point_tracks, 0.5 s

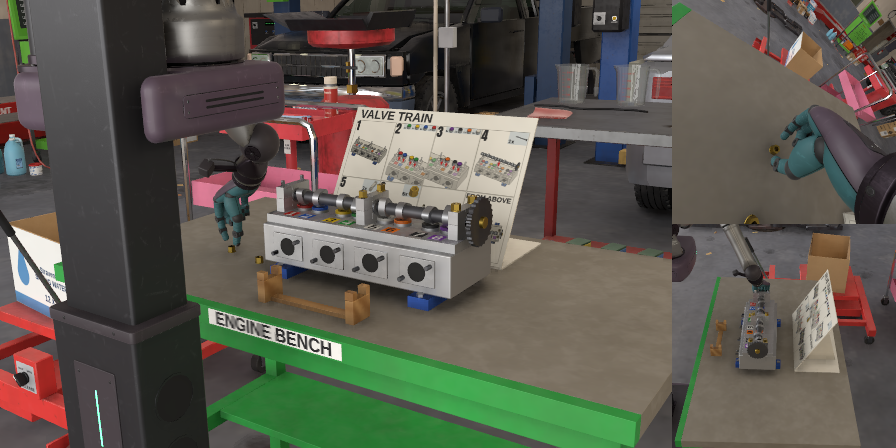R -217 26 1658, 3 96 27, -58 -20 79, 18, tips 15 24 124, 15 70 125, 7 43 74, -10 40 66, -22 39 59. Base. Camera 499, -3 -96 -27
0: (225.9, 178.7, 1.626)
1: (234.2, 237.7, 1.643)
2: (225.4, 233.8, 1.672)
3: (0.015, 0.024, 0.124)
4: (0.015, 0.070, 0.125)
5: (0.007, 0.043, 0.074)
6: (-0.010, 0.040, 0.066)
7: (-0.022, 0.039, 0.059)
base: (0.000, 0.000, 0.000)

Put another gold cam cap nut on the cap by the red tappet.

0: (227.3, 186.7, 1.631)
1: (235.0, 245.1, 1.651)
2: (226.9, 241.6, 1.676)
3: (0.015, 0.025, 0.124)
4: (0.015, 0.069, 0.125)
5: (0.007, 0.044, 0.074)
6: (-0.010, 0.040, 0.065)
7: (-0.021, 0.039, 0.059)
